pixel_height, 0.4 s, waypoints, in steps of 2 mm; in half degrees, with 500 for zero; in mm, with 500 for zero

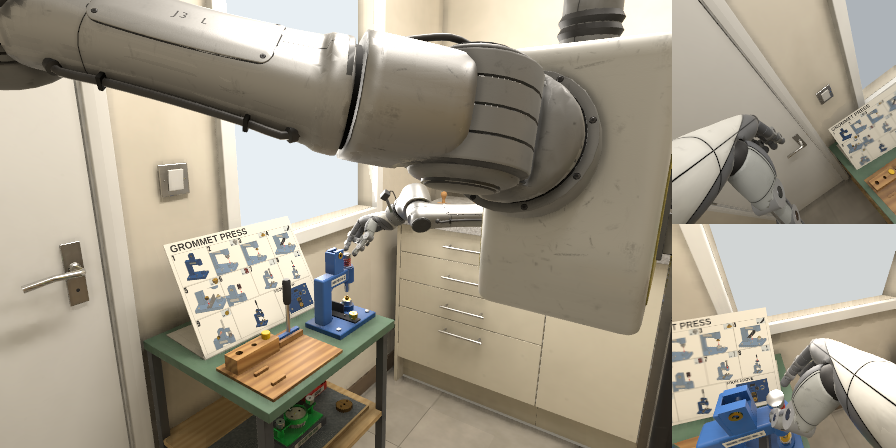R 41 359 1156, -59 76 -27, -40 2 92, 20, tips 14 25 134, 17 76 135, 7 47 79, -11 44 71. L -292 -106 691, 0 100 0, 77 0 -63, 104, tips 9 10 133, 25 -112 135, 6 -113 135, -11 -113 131. Camera 1342, 0 24 97, 100 1 0

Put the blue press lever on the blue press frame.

R343236515500511502501t501501500i500500500m500500500r500500500 L146052724500500500500
